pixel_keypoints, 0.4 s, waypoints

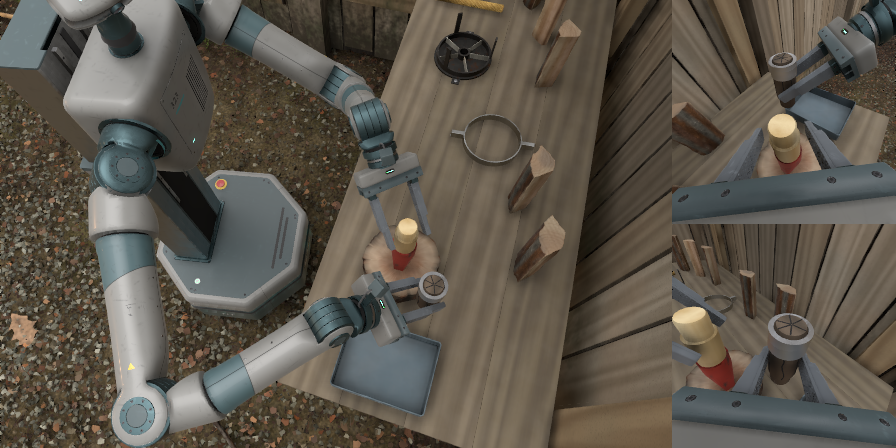R 194 143 982, 80 -10 59, 39 84 -38, 49. L 153 26 1018, 34 89 29, -92 38 -11, 72. Base. Camera 1186, -6 -40 -92

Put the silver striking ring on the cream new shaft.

R550621500586584498600622502 L570452400562550406606526404 B500500500
